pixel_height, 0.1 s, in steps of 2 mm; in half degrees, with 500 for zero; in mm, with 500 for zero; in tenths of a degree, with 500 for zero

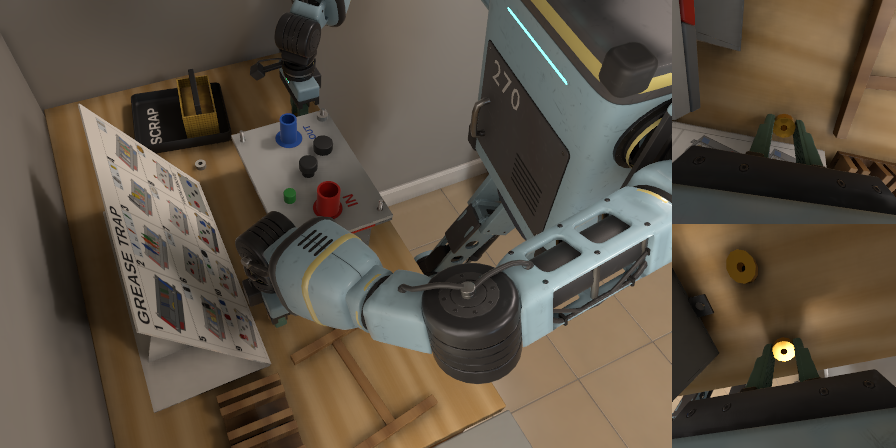R -44 830 890, 0 100 0, -41 0 91, 27. L -64 830 410, 0 100 0, 42 0 -91, 27. Base. Camera 1705, 4 81 58, 100 -5 0

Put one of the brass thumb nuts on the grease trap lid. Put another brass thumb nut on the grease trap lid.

R299104456500490500495 L275298456500481500495 B500500500
